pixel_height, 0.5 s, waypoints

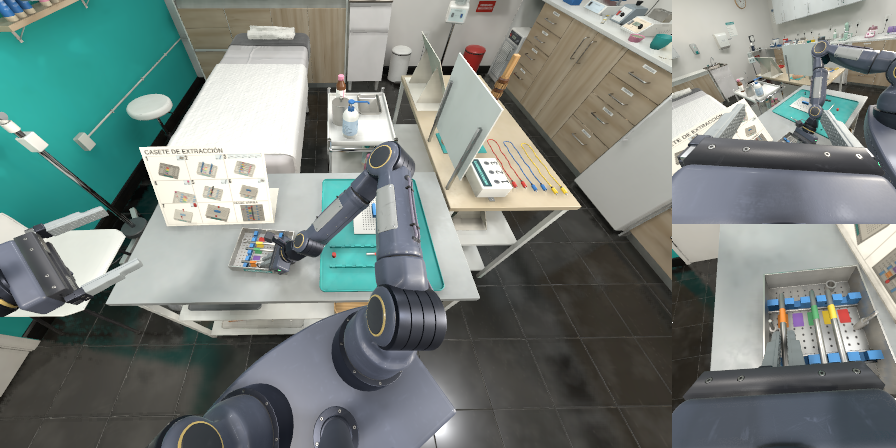R -243 753 362, -74 67 7, 9 0 100, 9. L -379 350 212, 68 16 71, 66 27 -70, 110. Base. Head -32 55. Camera 786, 0 82 57, 100 0 0

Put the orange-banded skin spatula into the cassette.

R264261035500500500515 L113238436 B500500500
